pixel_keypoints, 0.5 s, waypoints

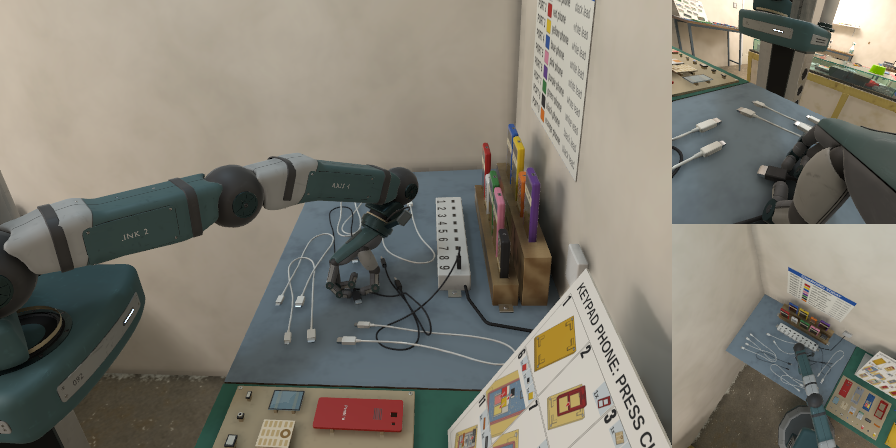R 37 145 1035, 13 99 -1, -99 13 -1, 8, tips 17 29 105, 18 59 107, 6 43 74. Base. Camera 606, -11 -88 -46

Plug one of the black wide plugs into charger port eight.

R510520500523611501513612501t501507499i501492498m500500495 B500500500
